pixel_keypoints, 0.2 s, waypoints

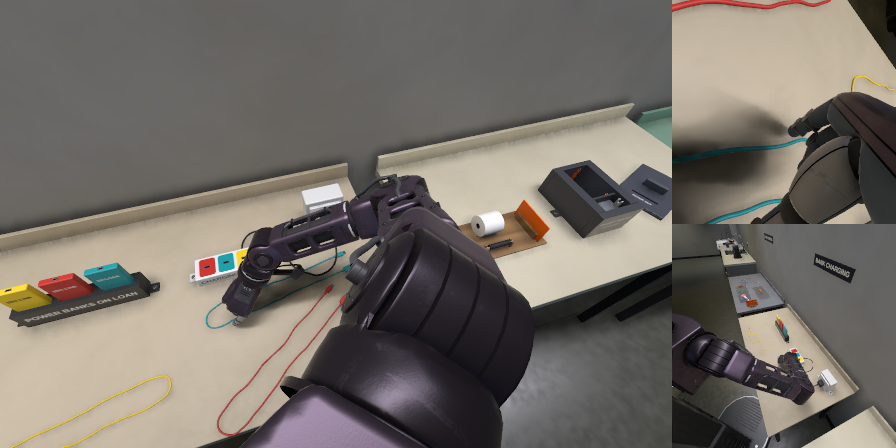R -205 178 730, -29 24 93, -38 86 -35, 61, tips 13 -11 103, 13 89 104, 5 37 63, -8 33 56, -18 32 50. Base. Head -61 53. Camera 718, 0 -60 -80

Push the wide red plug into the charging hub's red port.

R410627470417605475410661474t500500500i500500500m500500500r500501500l500500500 B500500500 E501500
